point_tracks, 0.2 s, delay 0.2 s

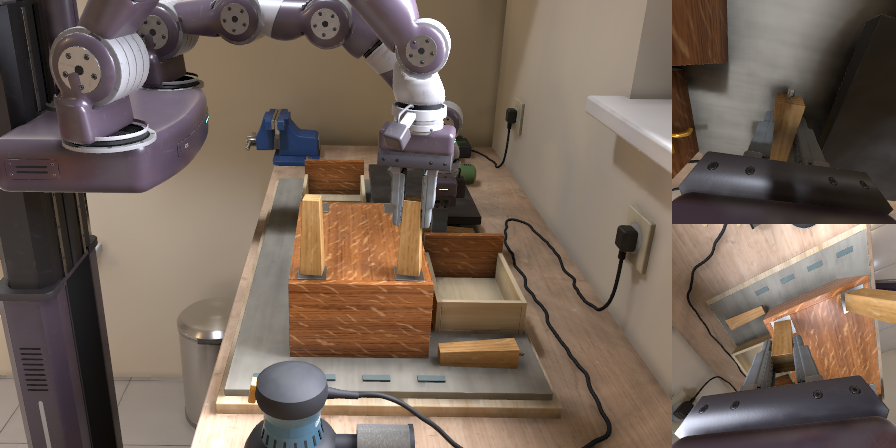R 103 -12 923, -2 93 38, -97 -10 20, 28. L 197 18 1326, -1 93 38, 1 -38 93, 29. Base. Camera 589, 1 -92 -39
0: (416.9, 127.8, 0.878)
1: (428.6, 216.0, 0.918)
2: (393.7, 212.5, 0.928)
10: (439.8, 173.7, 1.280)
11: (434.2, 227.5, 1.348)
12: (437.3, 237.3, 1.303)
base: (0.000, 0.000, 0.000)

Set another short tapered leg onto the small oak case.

0: (417.0, 131.4, 0.879)
1: (418.1, 222.1, 0.910)
2: (404.4, 212.1, 0.942)
10: (435.8, 141.9, 1.263)
11: (434.5, 202.6, 1.308)
12: (433.4, 205.5, 1.289)
